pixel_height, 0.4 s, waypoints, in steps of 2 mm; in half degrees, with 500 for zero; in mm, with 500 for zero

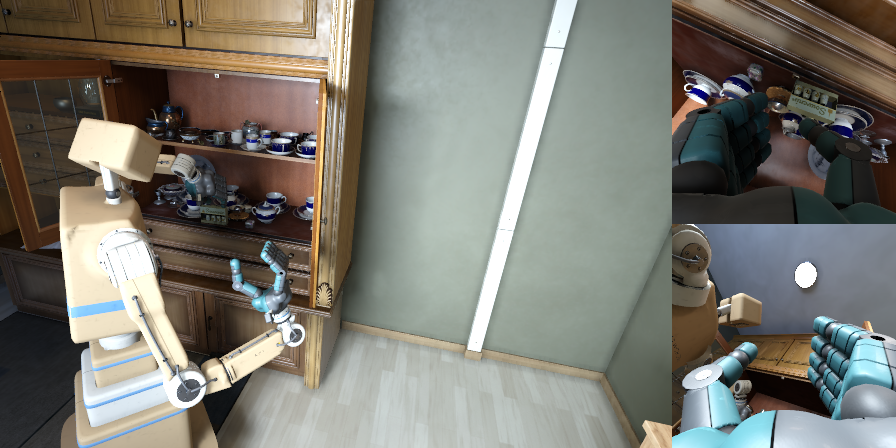R -205 592 1020, -44 -89 11, 90 -44 6, 79, tips 0 -54 180, 43 51 184, 14 51 184, -14 51 184, -43 51 184. L -495 654 1650, 22 72 65, -95 32 -2, 43, tips 0 36 181, 43 -33 184, 14 -33 184, -14 -33 184, -43 -33 184. Camera 1618, 3 41 91, 100 -6 0

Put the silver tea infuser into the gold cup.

done
